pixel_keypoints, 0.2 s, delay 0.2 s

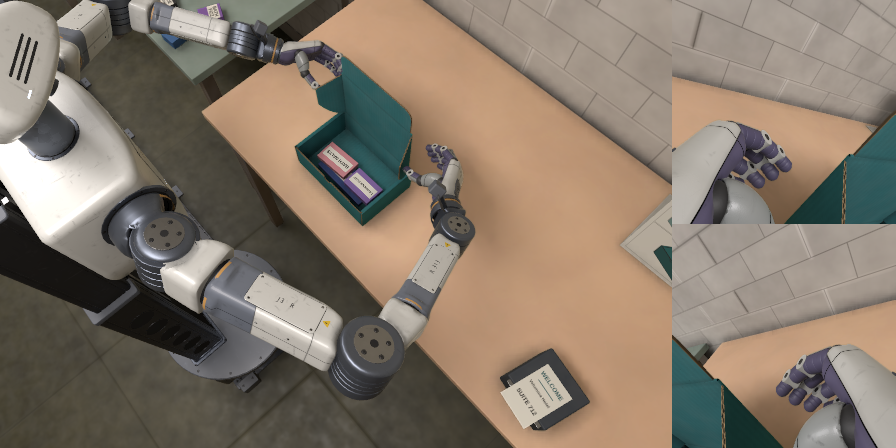R 184 -138 1080, -55 -45 70, 75 -63 18, 54, tips 14 12 125, 21 81 125, 4 81 125, -13 82 121, -27 84 109. L -10 -341 1178, 62 77 11, -75 63 -18, 54, tips 14 -13 125, 22 -81 125, 4 -82 125, -12 -81 122, -28 -84 109. Camera 1933, -7 -38 -92

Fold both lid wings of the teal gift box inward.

R609426507560409507582382506t500500500m500500500l500500500 L468237491487313490512284491t502501499r500500500l500500500
